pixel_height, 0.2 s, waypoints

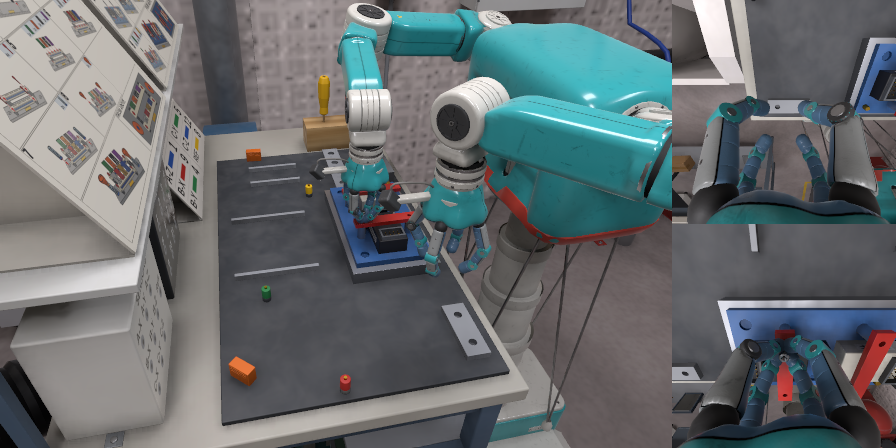R 55 537 751, 0 100 0, 55 0 83, 0, tips 0 -7 123, 7 0 123, 0 6 123, -6 0 123. L 153 437 512, 0 100 1, -84 0 55, 45, tips 0 29 123, 29 0 123, 0 -29 123, -29 0 123. Base. Camera 636, 0 60 80, 100 -1 0

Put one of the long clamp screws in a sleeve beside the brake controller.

R362214100t500503498i496499498m500496498r504499498 L443256200500500500499t500501500i500500500m500500501r500500500 B500500500
